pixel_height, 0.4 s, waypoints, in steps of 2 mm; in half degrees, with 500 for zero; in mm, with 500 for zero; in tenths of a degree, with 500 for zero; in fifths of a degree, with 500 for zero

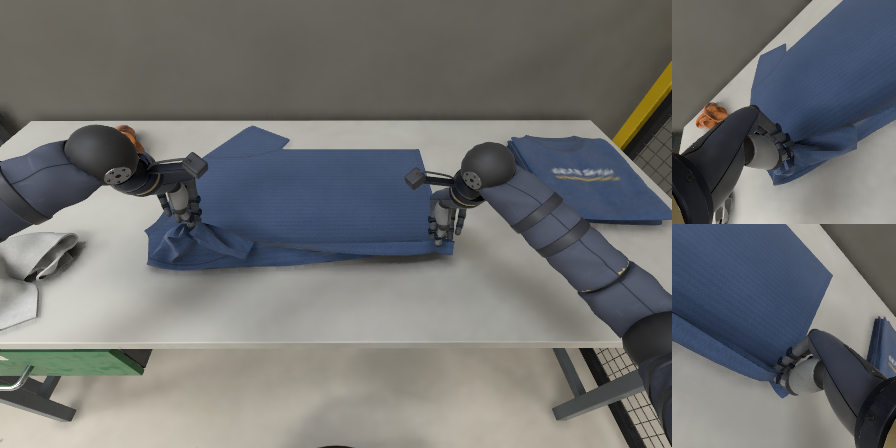R 211 511 422, 0 96 -28, 0 28 96, 1, tips 15 35 125, 22 51 126, 6 51 126, -12 48 122, -27 49 110. L -272 440 409, 0 99 -10, 0 -10 -99, 0, tips 15 -39 125, 22 -51 126, 4 -49 125, -12 -46 122, -27 -49 109. Base. Head 0 48. Camera 1366, 0 74 67, 100 0 0

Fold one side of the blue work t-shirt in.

R436235428500500500499t505538481i497478489m499490495r500500500l500501500 L192215463499500500500t505465481i496522489m501509495r500500500l500500500
